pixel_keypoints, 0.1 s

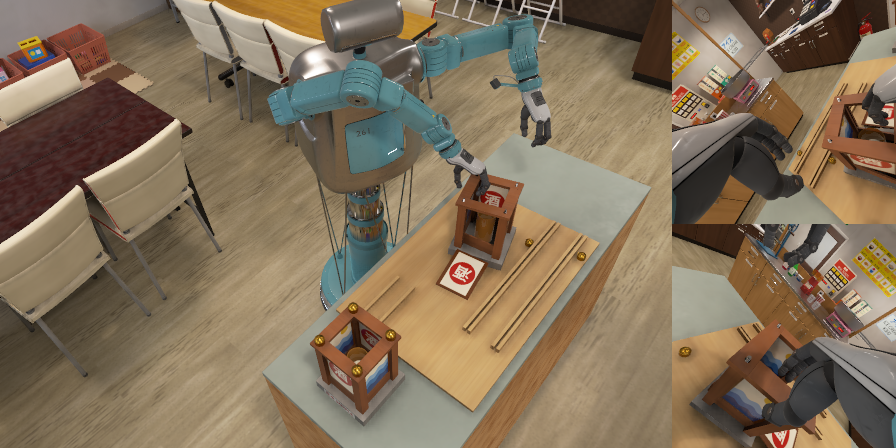R 398 -110 1511, 12 69 72, 87 27 -41, 46, tips 15 16 125, 21 77 126, 4 77 126. L 562 -250 1466, 9 68 73, -41 -64 65, 34, tips 15 -22 124, 24 -72 125, 6 -71 125. Base. Camera 2101, -10 -68 -73

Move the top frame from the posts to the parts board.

R635396501620439502643448499t500500500i500500500m500500500 L701317500687363498698376502t500500500i500500500 B500500500
